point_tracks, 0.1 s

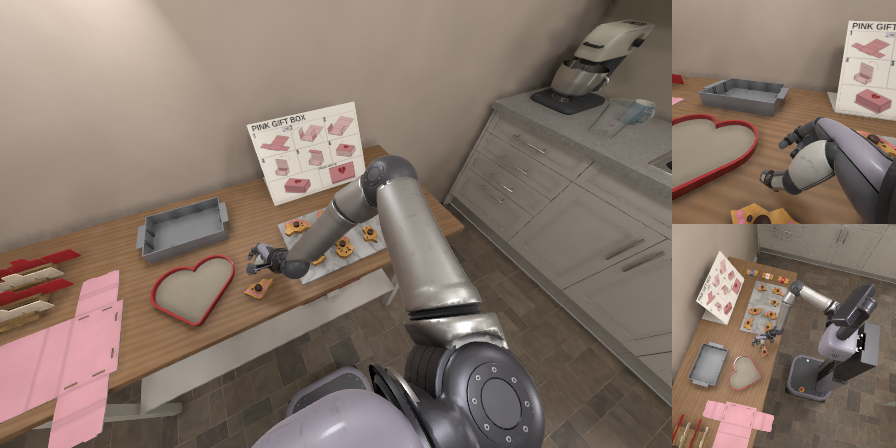R -251 119 659, -69 58 44, -26 -76 59, 23, tips 13 15 104, 13 64 106, 5 37 62, -8 34 55. Base. Camera 661, 0 -62 -79
0: (272.6, 241.3, 0.605)
1: (249.9, 269.9, 0.646)
2: (249.4, 257.1, 0.671)
3: (0.013, 0.015, 0.104)
4: (0.013, 0.064, 0.106)
5: (0.005, 0.037, 0.062)
6: (-0.008, 0.034, 0.055)
base: (0.000, 0.000, 0.000)

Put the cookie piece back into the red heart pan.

0: (274.1, 245.3, 0.601)
1: (251.1, 273.8, 0.641)
2: (250.6, 260.8, 0.667)
6: (-0.008, 0.033, 0.054)
